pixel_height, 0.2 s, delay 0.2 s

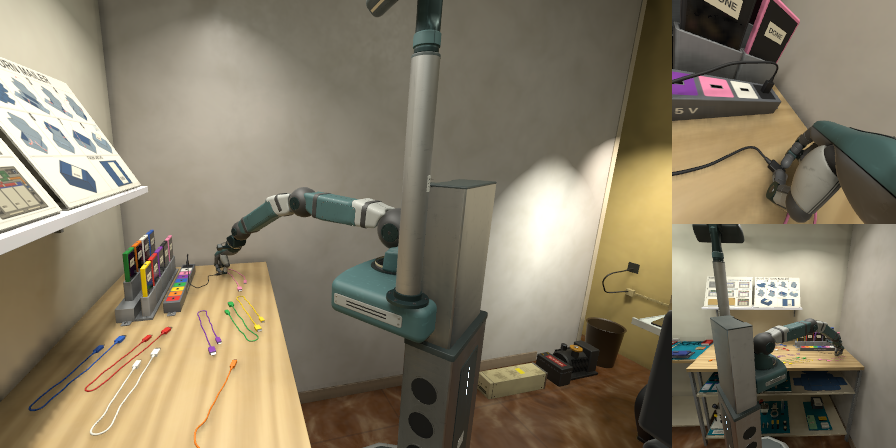R -470 500 1308, -8 99 -7, -72 0 70, 1, tips 20 35 107, 18 57 108, 6 45 62. Base. Camera 501, 1 20 98, 100 -3 0

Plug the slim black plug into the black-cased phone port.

R220273000500500500499t500513493i502491495m500500500 B500500500
